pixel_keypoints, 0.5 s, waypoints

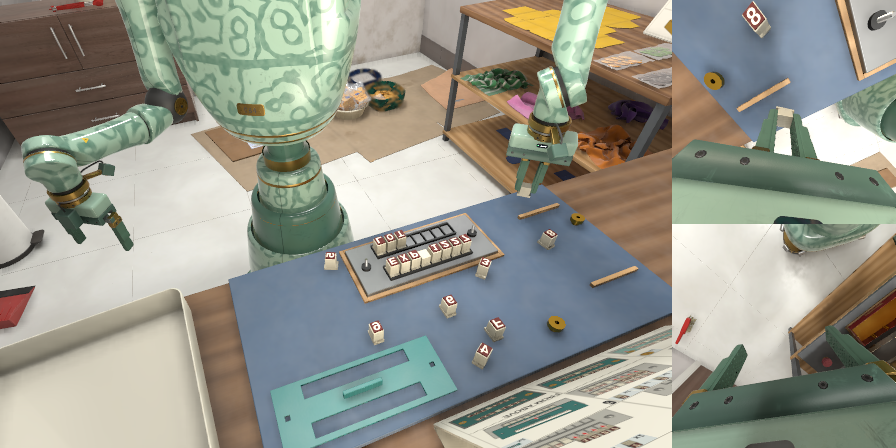R -504 36 850, 5 73 69, 97 11 -19, 110. L 392 -81 808, 5 73 68, -92 -23 32, 19. Base. Camera 585, -5 -73 -69

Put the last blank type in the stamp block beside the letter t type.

R240459500 L625383407609458422621471411 B500500500
